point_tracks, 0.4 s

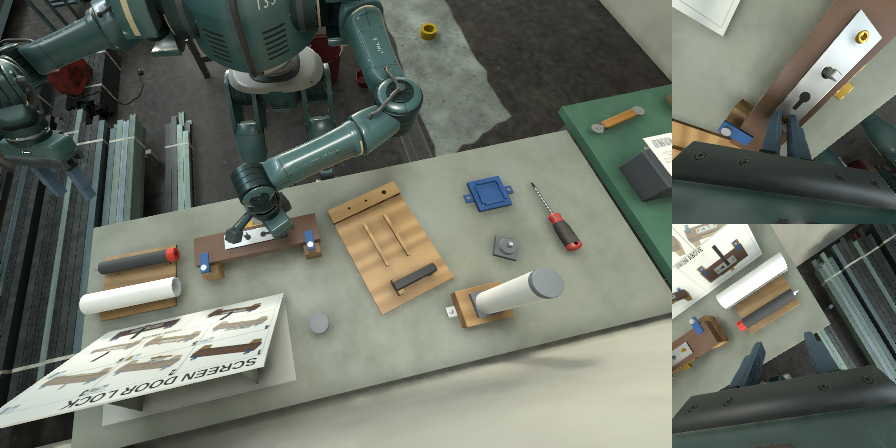R -540 -68 619, -1 70 71, -99 -10 8, 56. L -135 11 713, 4 38 92, -62 -72 32, 10. Base. Camera 740, -3 -38 -92
0: (31.0, 137.3, 0.534)
1: (89.3, 191.7, 0.616)
2: (55.4, 188.3, 0.622)
10: (264.9, 206.0, 0.602)
11: (274.5, 223.3, 0.718)
12: (281.4, 232.3, 0.709)
base: (0.000, 0.000, 0.000)

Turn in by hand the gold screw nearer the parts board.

0: (31.0, 137.2, 0.534)
1: (89.3, 191.7, 0.616)
2: (55.4, 188.3, 0.622)
10: (264.0, 205.5, 0.603)
11: (279.0, 223.8, 0.717)
12: (276.1, 231.3, 0.710)
